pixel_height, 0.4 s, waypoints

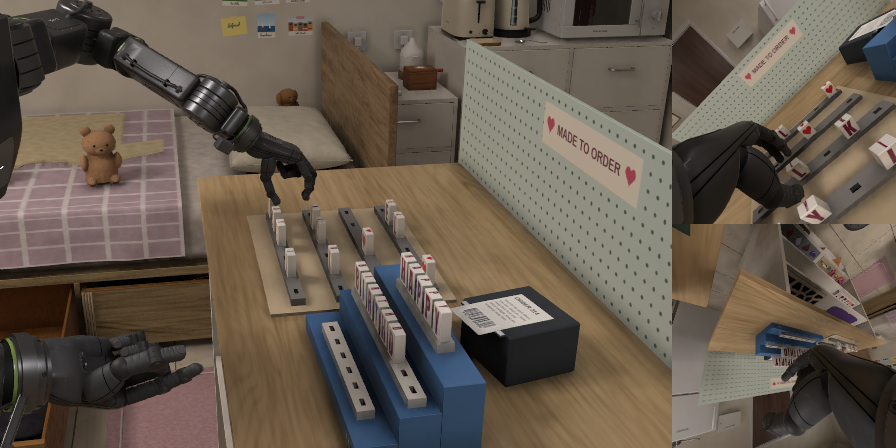R -131 401 651, 96 -25 13, 9 71 70, 29, tips 12 11 104, 12 68 105, 5 37 62, -9 34 56, -18 33 50. L -72 514 1366, 17 98 3, -97 18 -17, 36, tips 13 -15 104, 20 -63 106, 5 -64 105, -8 -34 55, -18 -33 50. Base. Camera 627, 0 38 92, 100 -1 0

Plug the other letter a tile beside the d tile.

R181362225500500500501t500500500i500500500m500500499r500500500l500500500 L276194085501499498501t500501500i500500500m500500499r500501500l500500500 B500500500
